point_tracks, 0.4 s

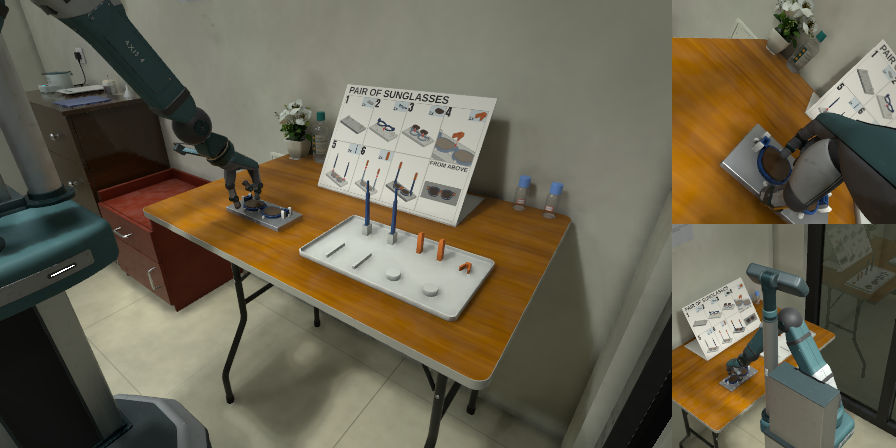R -220 -63 947, 5 89 46, 62 -39 68, 29, tips 15 16 124, 15 77 126, 6 44 74. Base. Camera 433, -2 -88 -48
0: (238.3, 150.8, 0.892)
1: (238.6, 201.3, 0.930)
2: (253.9, 194.5, 0.963)
3: (0.015, 0.016, 0.124)
4: (0.015, 0.077, 0.126)
5: (0.006, 0.044, 0.074)
base: (0.000, 0.000, 0.000)

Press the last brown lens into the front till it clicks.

0: (233.9, 152.1, 0.882)
1: (234.4, 203.1, 0.920)
2: (250.1, 196.2, 0.954)
3: (0.015, 0.017, 0.124)
5: (0.006, 0.043, 0.074)
